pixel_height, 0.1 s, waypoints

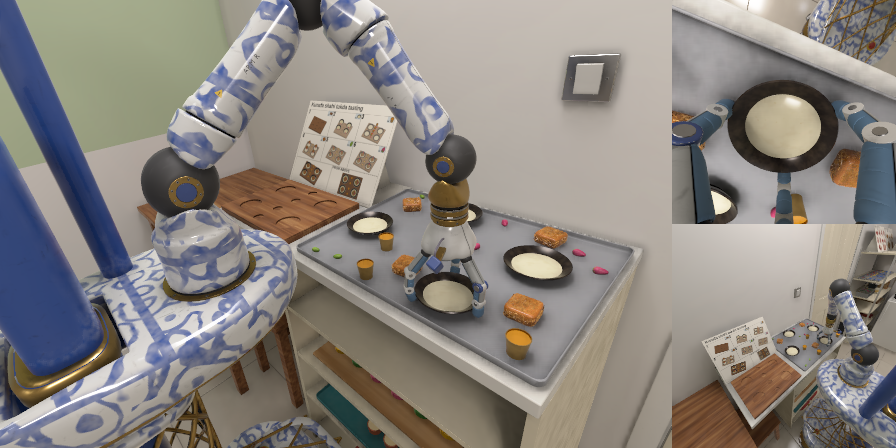R 159 436 535, 1 100 0, -52 0 85, 112, tips 0 -67 147, 55 32 147, -53 31 147. Base. Camera 460, -5 46 89, 99 11 0

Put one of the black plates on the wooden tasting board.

R446289025500500501485t500510501i488493501m512493501 B500500500
